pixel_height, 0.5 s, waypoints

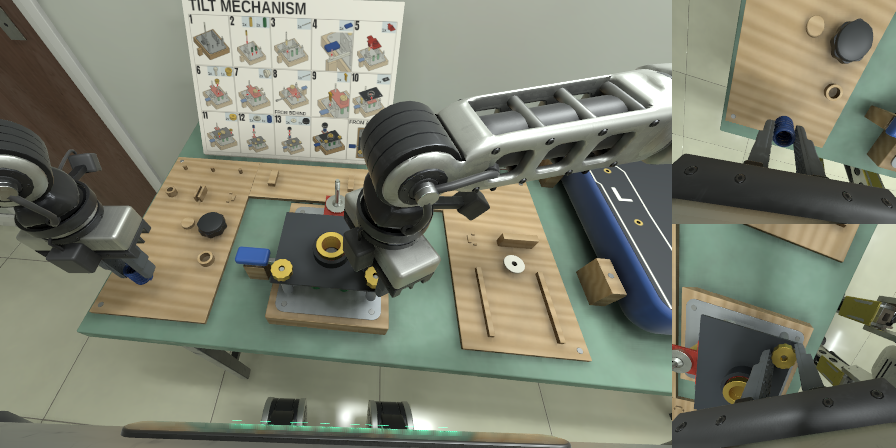R 54 361 170, 0 100 0, 43 0 -90, 29. L -296 392 195, 0 100 0, 100 0 0, 25. Base. Head 2 55. Camera 466, 0 82 57, 100 0 0

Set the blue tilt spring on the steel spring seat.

R375274104500406500512 L133268073500500500475 E501500
